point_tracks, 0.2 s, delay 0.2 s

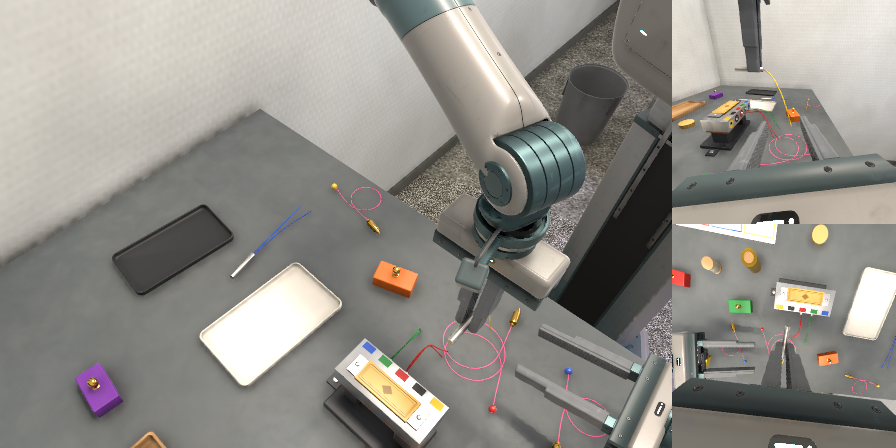R 169 116 666, 0 63 78, -72 -54 44, 8. L 276 179 735, -76 -37 53, 60 -71 36, 59. Base. Camera 797, 0 -63 -77
0: (492.4, 260.1, 0.573)
1: (480.0, 322.6, 0.660)
2: (461.2, 308.8, 0.672)
10: (627.3, 400.4, 0.672)
11: (548.6, 330.2, 0.749)
12: (522.1, 376.1, 0.721)
base: (0.000, 0.000, 0.000)

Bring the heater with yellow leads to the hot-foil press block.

0: (505.3, 273.8, 0.565)
1: (488.5, 333.8, 0.654)
2: (474.6, 323.7, 0.662)
10: (627.2, 400.1, 0.672)
11: (548.4, 329.9, 0.750)
12: (521.9, 375.9, 0.721)
